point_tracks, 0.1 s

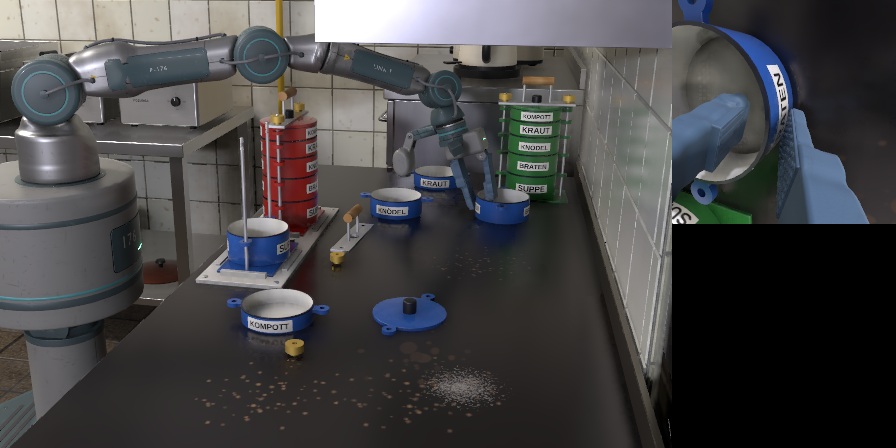R 295 -46 1658, 32 94 14, -84 21 50, 27. Base. Camera 505, 0 -95 -32
0: (457.1, 147.4, 1.641)
1: (484.4, 198.6, 1.646)
2: (463.8, 203.6, 1.670)
base: (0.000, 0.000, 0.000)

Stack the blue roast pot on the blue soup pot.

0: (457.1, 147.2, 1.641)
1: (478.4, 199.8, 1.654)
2: (469.6, 202.0, 1.664)
